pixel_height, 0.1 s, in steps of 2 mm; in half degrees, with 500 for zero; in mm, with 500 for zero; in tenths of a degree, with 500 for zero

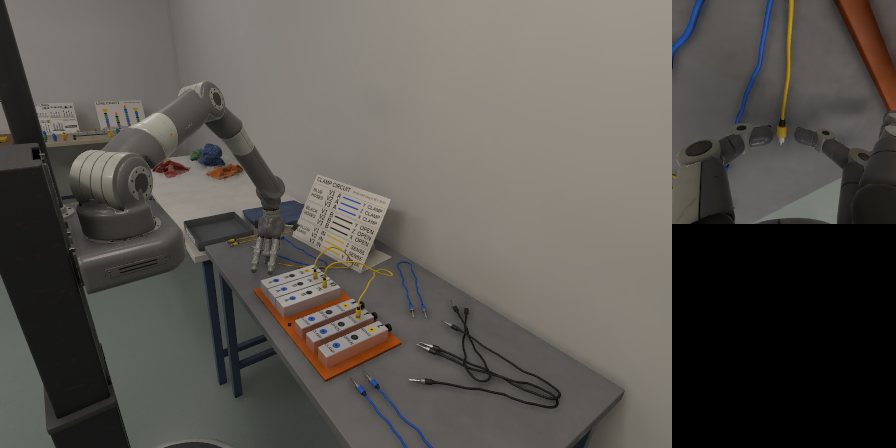R -226 727 1291, -1 100 -3, -16 -3 -99, 24, tips 0 -25 158, 30 125 157, 0 23 160, -30 125 157. Base. Camera 1619, 1 41 91, 100 -3 0

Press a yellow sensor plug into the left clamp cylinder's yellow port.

R273261437501500500499t500500500i500499500m500500500r500500500 B500500500
